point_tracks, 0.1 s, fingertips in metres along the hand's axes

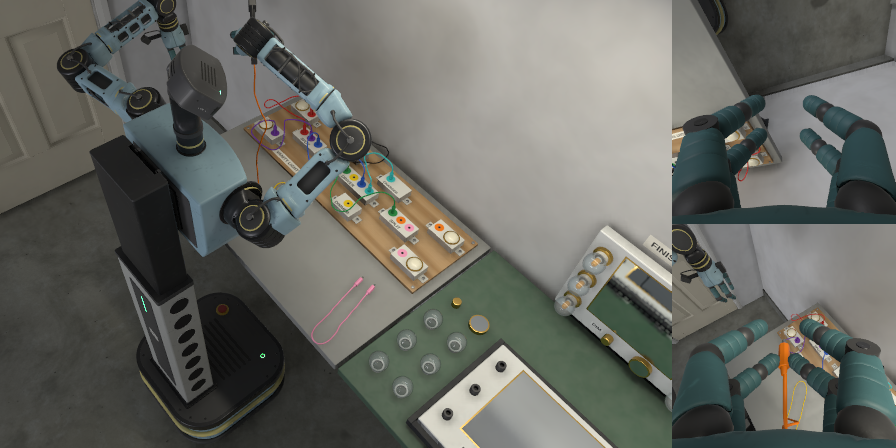R -208 -453 1574, -13 -23 97, 99 -4 13, 28, tips 19 -22 131, 19 22 131, -19 11 129, -19 -11 129. L -487 -511 1970, 6 57 82, -38 -74 55, 33, tips 19 25 131, 19 -25 131, -19 -25 131, -19 24 131. Base. Camera 1500, 7 -61 -79
0: (252.5, 40.0, 1.459)
1: (242.5, 42.7, 1.571)
2: (261.7, 42.6, 1.577)
3 thumb: (0.019, -0.022, 0.131)
4 index: (0.019, 0.022, 0.131)
5 middle: (-0.019, 0.011, 0.129)
6 ring: (-0.019, -0.011, 0.129)
10: (169.5, 28.8, 1.872)
11: (177.9, 55.3, 1.985)
12: (182.1, 65.4, 1.956)
13 thumb: (0.019, 0.025, 0.131)
14 index: (0.019, -0.025, 0.131)
15 middle: (-0.019, -0.025, 0.131)
16 ring: (-0.019, 0.024, 0.131)
base: (0.000, 0.000, 0.000)

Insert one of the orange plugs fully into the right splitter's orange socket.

0: (269.0, 46.4, 1.430)
1: (260.7, 51.9, 1.547)
2: (280.1, 52.7, 1.550)
5 middle: (-0.019, -0.005, 0.121)
6 ring: (-0.019, 0.005, 0.121)
10: (169.7, 28.8, 1.871)
11: (178.2, 55.2, 1.984)
12: (182.4, 65.4, 1.955)
